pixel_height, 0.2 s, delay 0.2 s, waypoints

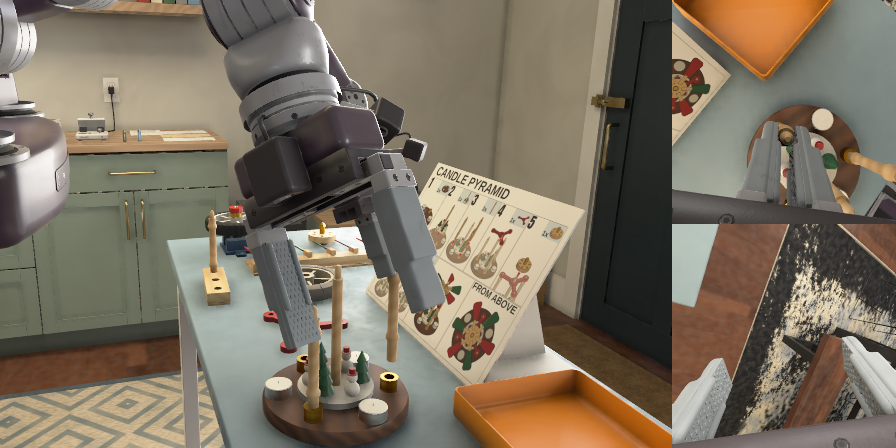R 16 156 373, 32 87 -38, 73 -48 -49, 94. L 77 261 777, 33 90 -28, -67 1 -74, 12. Base. Camera 459, 1 26 97, 100 -2 0

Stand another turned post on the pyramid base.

R354308304500500500501 L389276184500500500488 B500500500
